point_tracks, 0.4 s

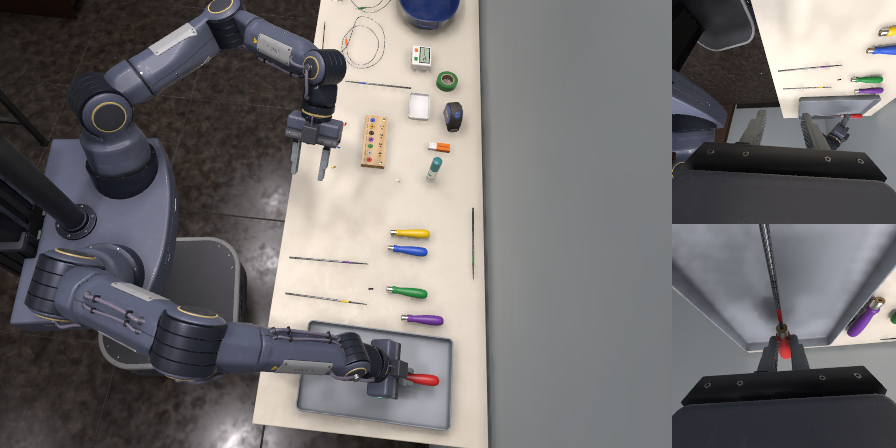R 154 332 1049, 59 39 71, 12 -91 41, 16. L -61 -116 1056, -17 86 48, 96 25 -12, 50. Base. Camera 1150, 3 -41 -91
0: (376.9, 365.7, 0.965)
1: (405.6, 384.6, 1.042)
2: (406.5, 367.3, 1.057)
10: (315.3, 117.1, 0.999)
11: (322.4, 174.0, 1.052)
12: (292.0, 166.3, 1.060)
base: (0.000, 0.000, 0.000)

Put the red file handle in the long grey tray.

0: (376.7, 365.4, 0.968)
1: (405.4, 380.6, 1.048)
2: (406.0, 370.9, 1.057)
10: (315.3, 117.1, 0.999)
11: (322.3, 174.0, 1.052)
12: (292.0, 166.3, 1.060)
